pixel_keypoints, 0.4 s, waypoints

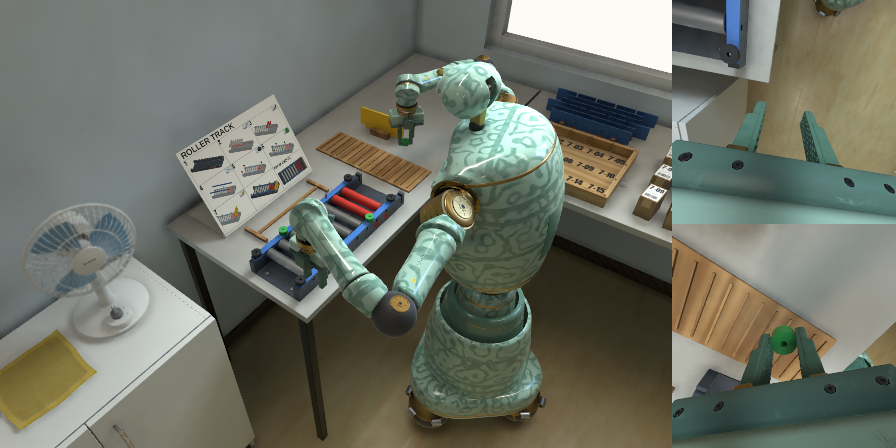R 242 -290 1894, 6 72 69, 99 -11 3, 27. L -52 135 1355, 4 72 69, 75 43 -50, 41. Base. Camera 1998, -5 -73 -69

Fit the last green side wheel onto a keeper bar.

R535360454532405456538404456 L475529500487588500470570500 B500500500
